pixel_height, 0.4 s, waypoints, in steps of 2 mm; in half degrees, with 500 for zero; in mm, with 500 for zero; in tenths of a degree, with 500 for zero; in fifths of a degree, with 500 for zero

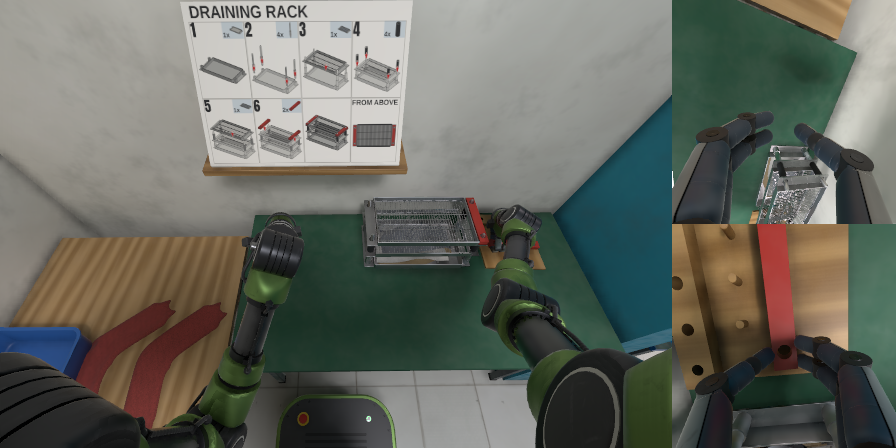R 545 876 536, 20 98 0, -3 1 -100, 20, tips 0 -18 144, 12 19 146, -12 19 146. L -123 652 381, -4 96 26, -16 -26 95, 22, tips 0 20 145, 12 -19 146, -12 -19 146. Base. Head 0 55. Camera 1716, 0 82 57, 100 0 0

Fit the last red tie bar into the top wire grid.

R512225477500486500485t500514495i500487495m500486495 L287247532t500500500i500500500m500500500 B500500500
